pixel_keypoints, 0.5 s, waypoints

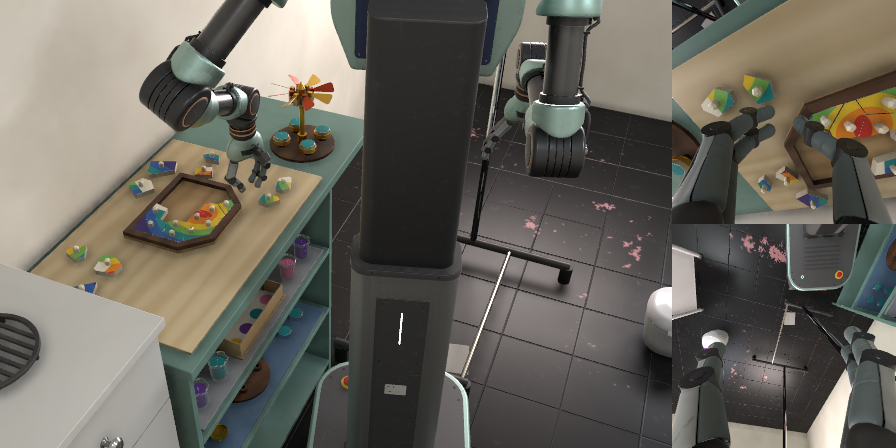R 414 -162 1767, -1 78 63, -100 -7 7, 126, tips 0 -75 146, 12 74 147, -12 74 147. L -206 -96 1825, 0 71 70, -75 46 -47, 19, tips 0 19 146, 12 -18 147, -12 -17 146. Base. Camera 1955, 1 -78 -63

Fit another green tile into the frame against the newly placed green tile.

R688325500712396500647390500 L429379513424447507434431514t500500500i500499500m500500500 B500500500
